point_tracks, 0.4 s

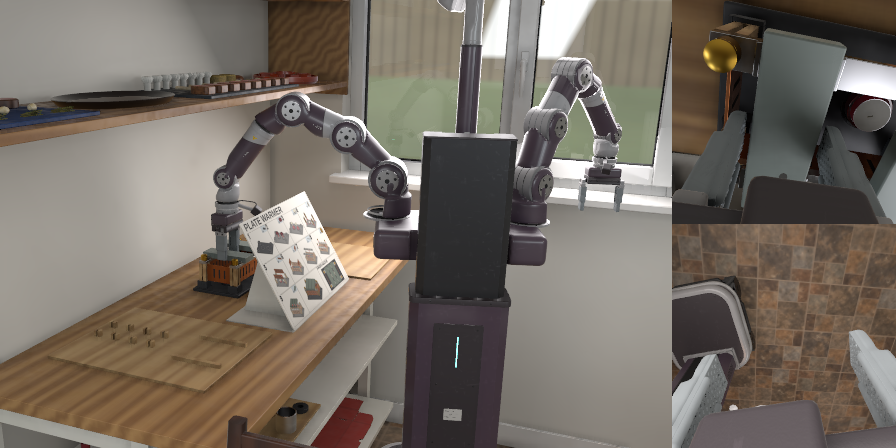R 798 -53 2127, -2 97 26, 100 4 -8, 94. L -311 84 2024, -2 97 25, 37 -22 90, 56. Base. Camera 717, 2 -97 -26
0: (602.6, 166.7, 2.096)
1: (578.6, 204.9, 2.131)
2: (617.1, 206.4, 2.123)
10: (226.5, 211.6, 1.994)
11: (233.8, 248.6, 2.058)
12: (220.4, 255.4, 1.990)
base: (0.000, 0.000, 0.000)

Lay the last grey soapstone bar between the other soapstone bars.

0: (602.5, 166.6, 2.096)
1: (578.6, 204.9, 2.131)
2: (617.0, 206.4, 2.123)
10: (226.5, 207.3, 1.991)
11: (233.8, 244.5, 2.055)
12: (220.4, 251.2, 1.987)
